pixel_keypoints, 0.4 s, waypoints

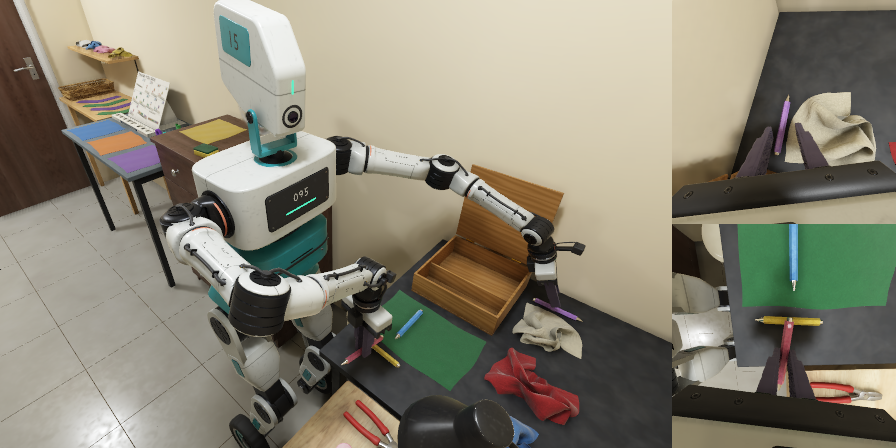R 70 319 973, -1 82 58, 61 46 -64, 15. L 642 213 1113, 45 75 48, -35 64 -68, 42. Base. Camera 883, 0 -82 -58

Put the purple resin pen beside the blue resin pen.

R528636500523678497529688503 L711577522720628523718606518 B500500500
